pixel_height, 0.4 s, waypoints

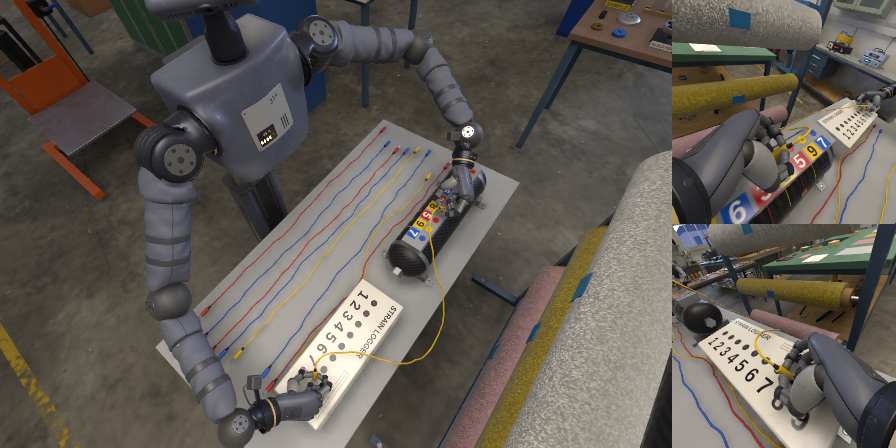R -117 896 119, 21 68 70, 96 0 -29, 0, tips 18 36 105, 19 56 108, 7 45 63, -10 43 56, -22 41 51. L 227 799 519, -66 65 -38, -49 0 87, 0, tips 18 -36 106, 19 -56 108, 7 -44 63, -10 -43 56, -22 -42 51. Base. Camera 978, -6 85 52, 100 8 0

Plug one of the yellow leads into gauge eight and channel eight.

R315375083504501499500t502521487i504479485m500500500r500500500l500500500 L440209180498500505500t503480488i505521483m500499499r500501500l500500500 B500500500
